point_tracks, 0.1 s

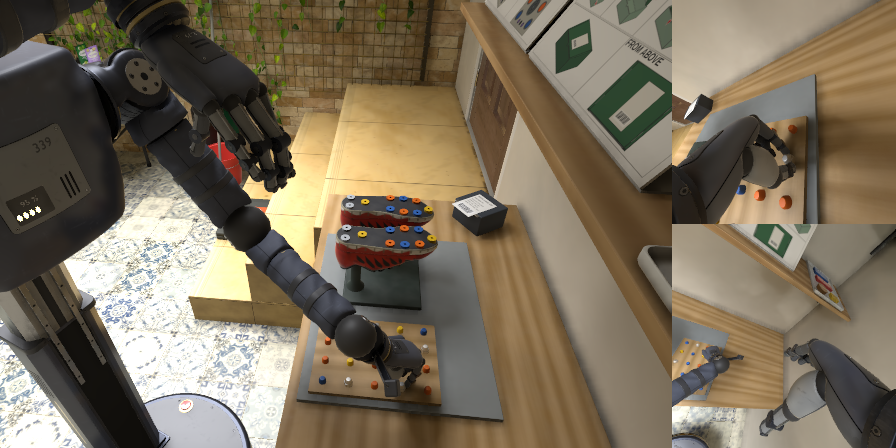R -106 -72 469, 0 79 61, 89 28 -35, 96, tips 15 -12 123, 21 106 124, 4 106 125, -13 107 122, -28 104 102. L 137 332 888, 1 79 61, -92 25 -31, 4, tips 15 -32 125, 16 -60 126, 6 -44 74, -10 -40 66, -22 -39 59. Base. Camera 843, 0 -79 -61
0: (220.2, 41.8, 0.395)
1: (196.6, 145.7, 0.489)
2: (283.2, 169.3, 0.448)
3: (0.015, -0.012, 0.123)
4: (0.021, 0.106, 0.124)
5: (0.004, 0.106, 0.125)
6: (-0.013, 0.107, 0.122)
7: (-0.028, 0.104, 0.102)
10: (406.8, 347.7, 0.815)
11: (396.0, 385.5, 0.884)
12: (406.3, 381.2, 0.892)
13: (0.015, -0.032, 0.125)
14: (0.016, -0.060, 0.126)
15: (0.006, -0.044, 0.074)
16: (-0.010, -0.040, 0.066)
17: (-0.022, -0.039, 0.059)
base: (0.000, 0.000, 0.000)

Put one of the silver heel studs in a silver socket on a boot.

0: (220.3, 41.7, 0.395)
1: (196.7, 145.7, 0.489)
2: (283.3, 169.3, 0.448)
10: (406.7, 348.1, 0.816)
11: (396.8, 385.4, 0.886)
12: (405.2, 381.9, 0.892)
13: (0.016, -0.040, 0.122)
14: (0.016, -0.053, 0.123)
15: (0.006, -0.044, 0.071)
16: (-0.010, -0.040, 0.064)
17: (-0.021, -0.040, 0.057)
